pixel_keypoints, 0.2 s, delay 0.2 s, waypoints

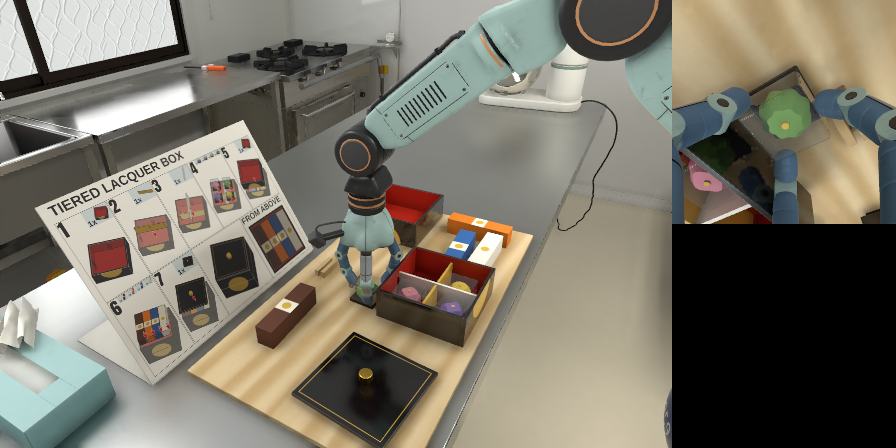R 56 103 835, 5 87 50, 11 -50 86, 51, tips 0 -34 148, 27 16 148, -29 19 148. Base. Camera 553, -4 -87 -50

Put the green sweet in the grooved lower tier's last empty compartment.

R531492496530597504532568488t500506497i494497497m508493496 B500500500
